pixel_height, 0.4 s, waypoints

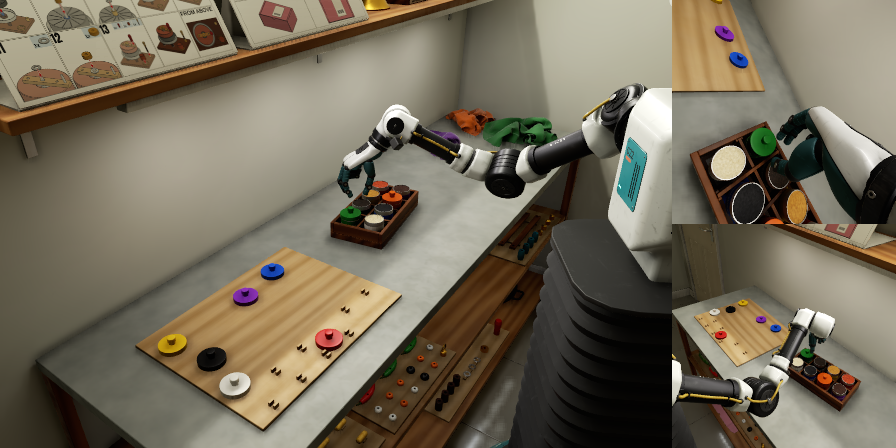R 50 665 1345, 0 100 0, -100 0 -10, 28, tips 15 26 124, 24 68 125, 7 69 125, -10 40 66, -21 39 60. Base. Camera 792, -1 50 87, 100 1 0

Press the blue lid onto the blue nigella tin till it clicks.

R357190129500500500499t500500500i500501500m500501500r500500499l500500500 B530508562
